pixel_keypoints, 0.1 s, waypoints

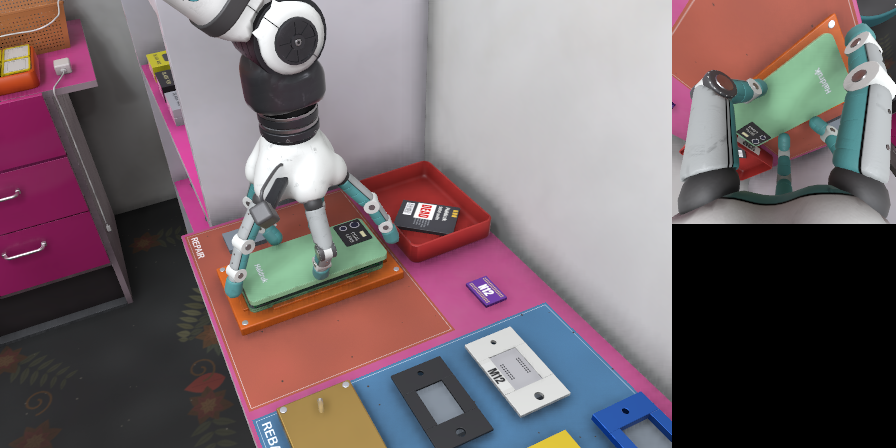R -35 24 681, 7 78 62, -39 -55 74, 71, tips 0 -44 145, 94 -30 143, 25 35 146, -25 35 146, -93 -30 143. Base. Camera 491, -7 -78 -62

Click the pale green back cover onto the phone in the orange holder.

R454398522478558528456503511t500507498i500500500m501495500r500494499l500500500 B500500500
